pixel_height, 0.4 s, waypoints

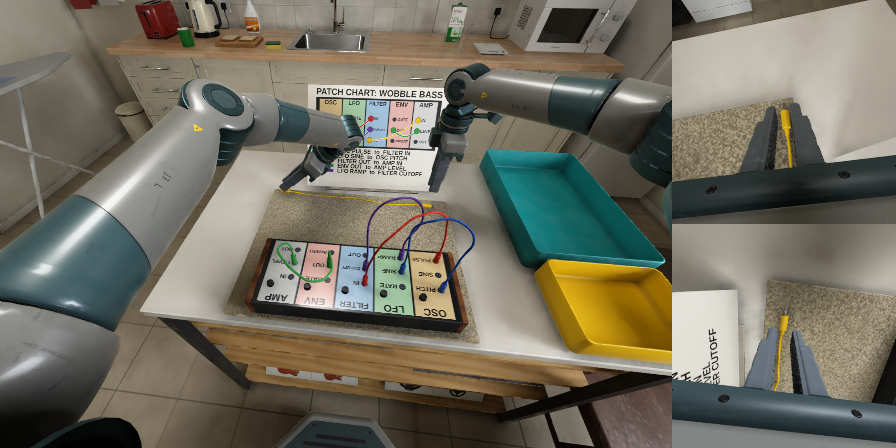R 271 467 575, 0 100 -1, -14 -1 -99, 18. L -155 518 642, -69 71 12, 17 0 99, 18. Base. Head 6 47. Camera 564, 0 74 68, 100 0 0

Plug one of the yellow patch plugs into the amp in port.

R433184096 L286187029 B500500500
